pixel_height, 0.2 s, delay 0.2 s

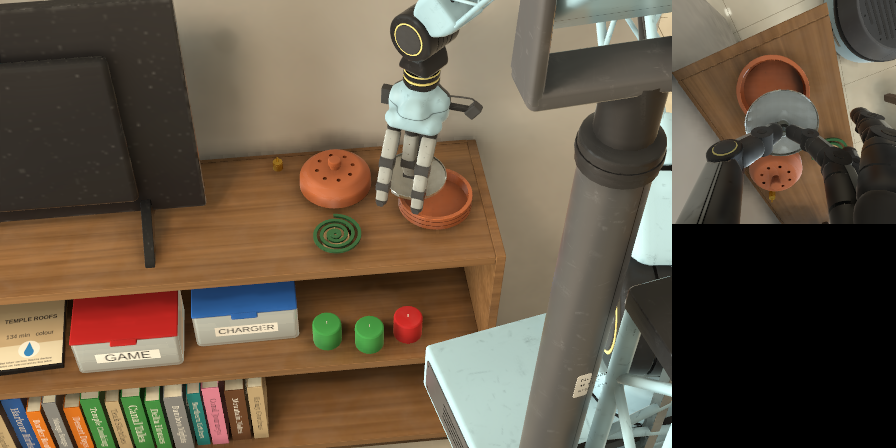R 107 1251 1294, -2 100 -5, -33 -5 -94, 2, tips 0 -14 176, 30 95 176, 0 12 178, -30 97 175. Base. Camera 1358, -2 73 68, 100 2 0

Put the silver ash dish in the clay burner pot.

R435174078500499499498t500514494i500500500m500477489r500499501
